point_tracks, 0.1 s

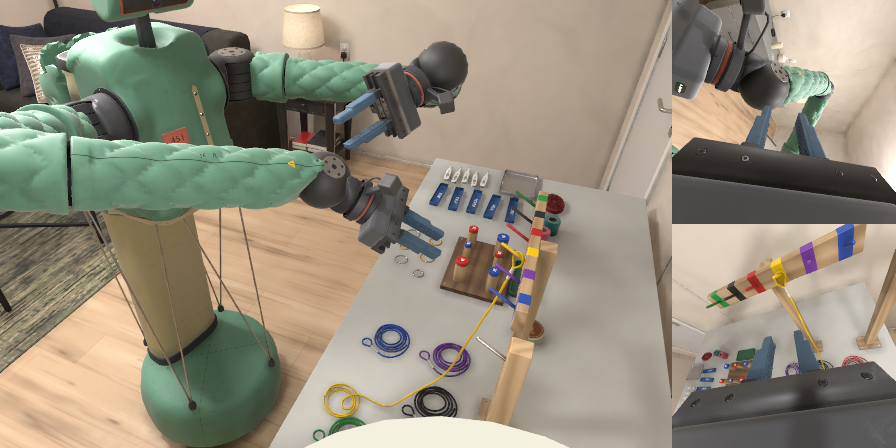R 158 30 784, 86 47 22, -25 75 -61, 29. L 18 -146 756, -77 56 -30, -39 -79 -48, 34. Camera 1713, 0 -81 -59
0: (370.2, 206.4, 0.758)
1: (434.2, 230.2, 0.799)
2: (430.3, 253.4, 0.769)
10: (402.5, 92.9, 0.793)
11: (340.0, 114.1, 0.743)
12: (353.1, 144.7, 0.769)

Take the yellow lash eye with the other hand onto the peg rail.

done
